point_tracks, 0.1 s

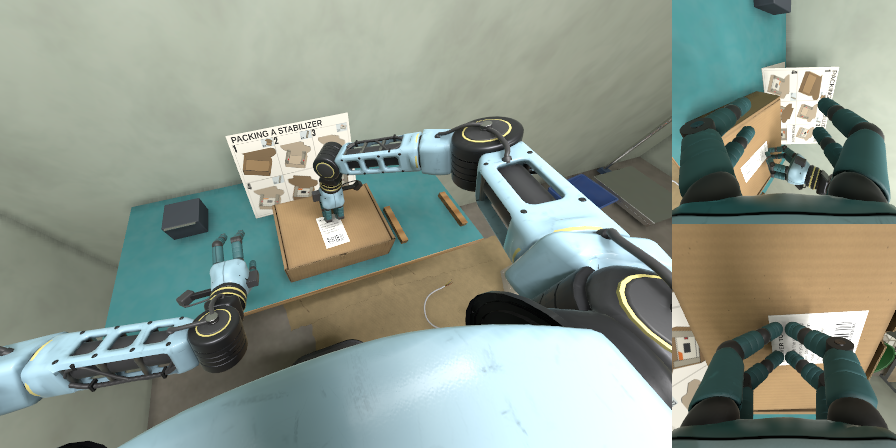R -15 -30 717, -1 54 84, 30 80 -51, 1, tips 18 -9 130, 19 9 130, -19 9 130, -19 -8 131. L -223 65 512, -25 -45 86, -13 -86 -49, 69, tips 19 43 131, 19 -42 131, -19 -43 132, -19 42 131. Base. Head -18 57. Camera 718, 1 -54 -84
0: (329.8, 188.6, 0.616)
1: (329.3, 211.2, 0.722)
2: (331.2, 216.3, 0.711)
3: (0.018, -0.009, 0.130)
4: (0.019, 0.009, 0.130)
5: (-0.019, 0.009, 0.130)
6: (-0.019, -0.008, 0.131)
10: (229.6, 288.2, 0.409)
11: (230.7, 235.3, 0.491)
12: (244.0, 266.5, 0.534)
13: (0.019, 0.043, 0.131)
14: (0.019, -0.042, 0.131)
15: (-0.019, -0.043, 0.132)
16: (-0.019, 0.042, 0.131)
base: (0.000, 0.000, 0.000)
head: (-0.309, 0.995)

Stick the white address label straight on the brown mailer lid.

0: (330.0, 181.7, 0.593)
1: (329.2, 205.5, 0.701)
2: (331.6, 211.7, 0.688)
3: (0.018, -0.010, 0.131)
4: (0.019, 0.011, 0.131)
5: (-0.019, 0.010, 0.131)
6: (-0.019, -0.010, 0.131)
10: (229.6, 289.1, 0.408)
11: (230.6, 235.8, 0.489)
12: (244.0, 267.0, 0.533)
14: (0.019, -0.043, 0.131)
16: (-0.019, 0.043, 0.131)
head: (-0.308, 0.995)
